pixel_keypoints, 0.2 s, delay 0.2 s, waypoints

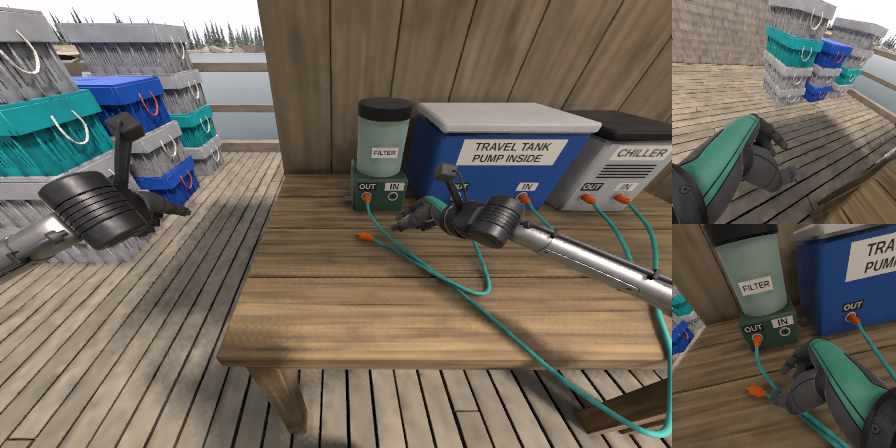R 150 -5 539, -65 35 67, 43 -56 71, 15, tips 15 26 124, 15 68 125, 6 43 74, -10 40 66, -22 39 59. L -317 -26 438, 14 7 99, 98 11 -14, 16, tips 15 -25 124, 16 -69 125, 6 -43 74, -10 -41 66, -21 -39 59. Base. Head 0 30. Camera 422, 0 -78 -63

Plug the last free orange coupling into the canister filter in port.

R607466503557505495560490505t500500500i500500500m500500499r500500500l500500500 L267463501348480500329477502t500500500i500500500m501500499r500500500l500500500 B500500500
